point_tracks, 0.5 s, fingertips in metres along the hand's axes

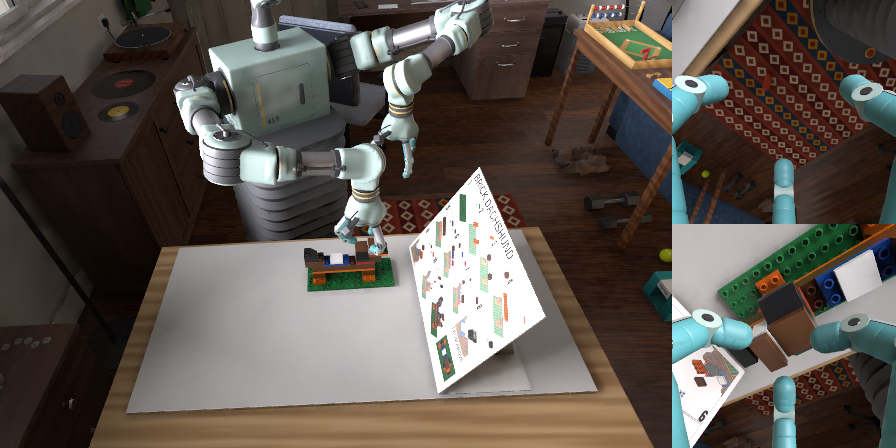R 73 45 1081, 5 73 68, -52 -56 64, 46, tips 0 -33 132, 25 14 131, -28 16 133. L 169 -169 1203, 5 73 68, -98 -11 18, 90, tips 0 53 147, 46 -27 147, -46 -26 146. Base. Camera 906, -5 -73 -68
0: (364.6, 204.3, 0.999)
1: (372.6, 249.6, 1.059)
2: (357.4, 233.5, 1.102)
3 thumb: (0.000, -0.033, 0.132)
4 index: (0.025, 0.014, 0.131)
5 middle: (-0.028, 0.016, 0.133)
10: (399.0, 122.1, 1.121)
11: (376.9, 159.5, 1.213)
12: (417.1, 162.7, 1.193)
13 thumb: (0.000, 0.053, 0.147)
14 index: (0.046, -0.027, 0.147)
15 middle: (-0.046, -0.026, 0.146)
base: (0.000, 0.000, 0.000)

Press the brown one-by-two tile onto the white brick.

0: (367.8, 202.9, 0.998)
1: (373.3, 247.3, 1.061)
2: (362.3, 232.9, 1.099)
3 thumb: (0.000, -0.024, 0.133)
4 index: (0.020, 0.012, 0.132)
5 middle: (-0.021, 0.012, 0.133)
10: (399.0, 122.2, 1.121)
11: (376.8, 159.5, 1.213)
12: (417.2, 162.7, 1.193)
14 index: (0.046, -0.026, 0.147)
15 middle: (-0.046, -0.027, 0.146)
